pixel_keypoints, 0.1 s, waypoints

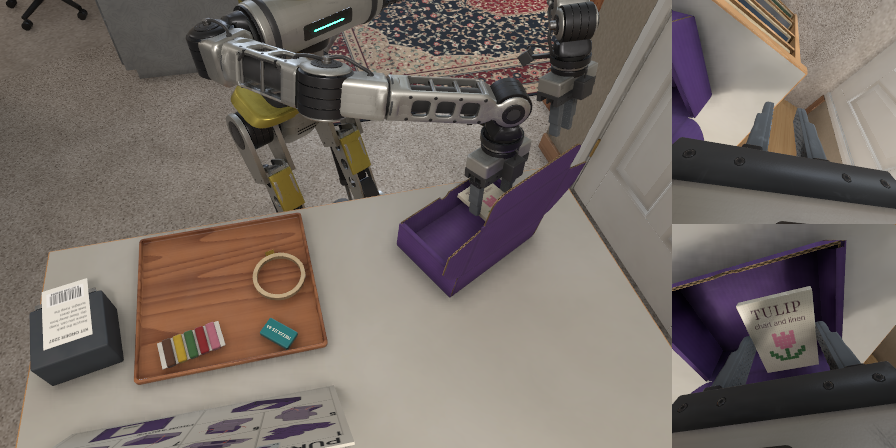R 292 -49 928, 10 68 72, 81 -48 34, 72. L 455 -199 999, 17 75 64, 81 -48 34, 26. Base. Camera 822, -2 -60 -80

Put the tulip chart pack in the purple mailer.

R656412542632497540661467536 L729269502729346500714361500 B501500500
